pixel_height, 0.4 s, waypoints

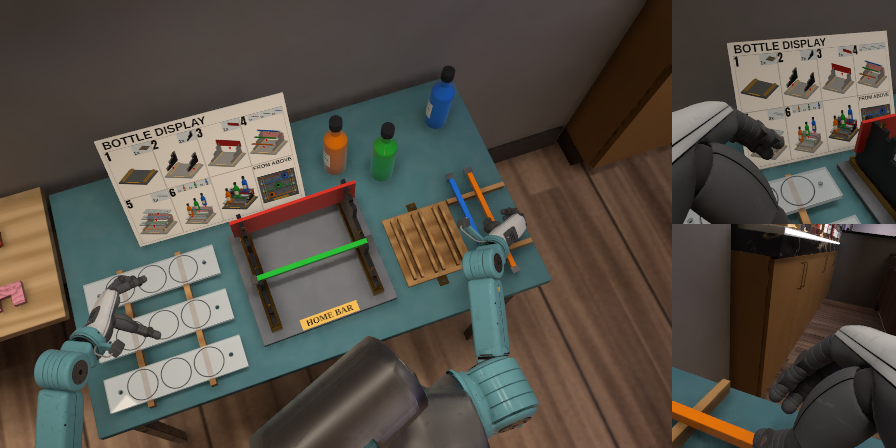R 395 1416 596, -8 80 59, 93 -16 34, 25, tips 15 27 124, 21 67 125, 5 67 126. L -360 1252 333, 60 77 23, 36 0 -93, 96, tips 15 12 123, 21 -106 124, 4 -106 125. Base. Camera 1493, 1 93 38, 100 -1 0

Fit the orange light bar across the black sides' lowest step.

R490218030501500501501t500500500i500499499m500500500 L146306241t500500500i500500500m500500500
